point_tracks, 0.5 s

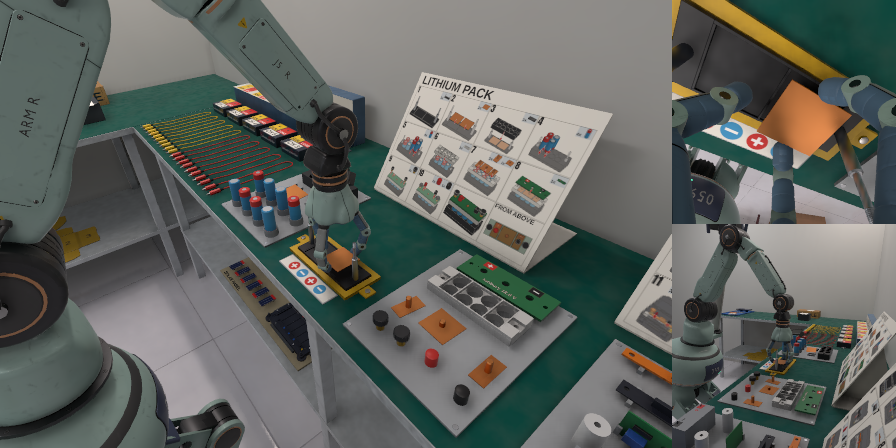R -2 55 729, 5 82 57, 62 42 -66, 57, tips 0 -35 146, 33 17 146, -33 18 147. Base. Camera 490, -5 -82 -57
0: (330.4, 197.9, 0.661)
1: (322.0, 242.5, 0.755)
2: (346.7, 261.6, 0.704)
3: (0.000, -0.035, 0.146)
4: (0.033, 0.017, 0.146)
5: (-0.033, 0.018, 0.147)
base: (0.000, 0.000, 0.000)

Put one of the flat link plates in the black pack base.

0: (330.8, 202.5, 0.666)
1: (324.5, 247.9, 0.755)
2: (344.6, 263.4, 0.714)
4: (0.029, 0.016, 0.146)
5: (-0.028, 0.017, 0.146)
